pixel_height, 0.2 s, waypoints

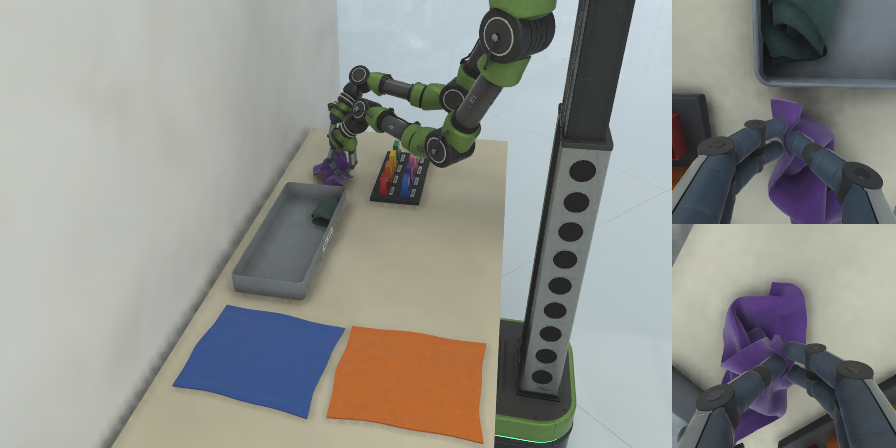R -29 982 1969, -13 99 -9, 80 15 57, 0, tips 0 -6 147, 12 8 148, -12 9 148. L -20 993 1795, -7 100 2, -95 -8 30, 0, tips 0 11 146, 12 -6 148, -12 -7 148. Base. Camera 1080, -2 55 83, 100 4 0

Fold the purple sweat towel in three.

R338141109499502501500t500518491i500486494m500487494 L341169096500499501499t500485493i500512494m500513494 B500500500
